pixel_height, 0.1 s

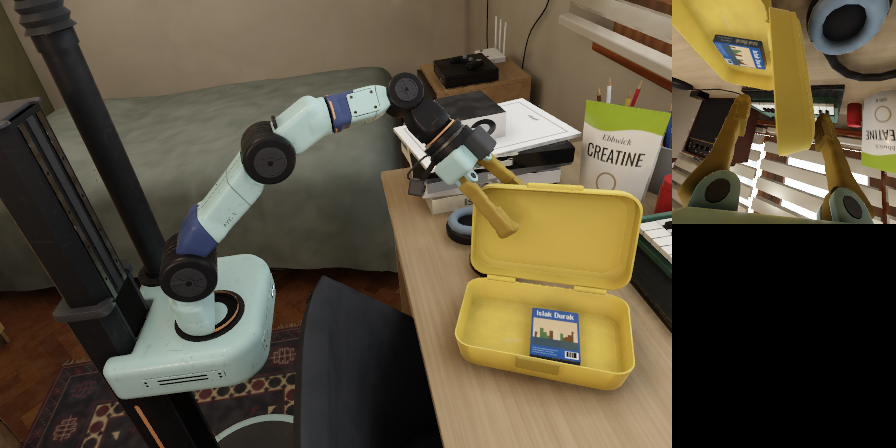R 192 399 578, 61 71 -36, 51 0 86, 79. Camera 774, -9 55 83, 99 15 0

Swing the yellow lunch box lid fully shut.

R513208374500500500500
